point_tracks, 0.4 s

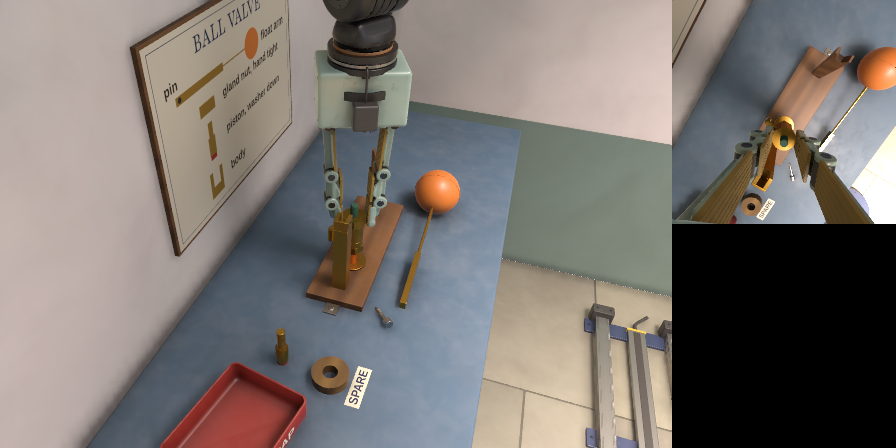R 28 -23 861, -2 78 63, 100 -4 8, 37. Camera 645, 2 -78 -63
0: (356.8, 140.7, 0.786)
1: (334.9, 208.6, 0.858)
2: (371.6, 207.2, 0.863)

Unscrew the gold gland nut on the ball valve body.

0: (356.9, 138.2, 0.783)
1: (340.8, 211.1, 0.847)
2: (365.7, 200.8, 0.869)
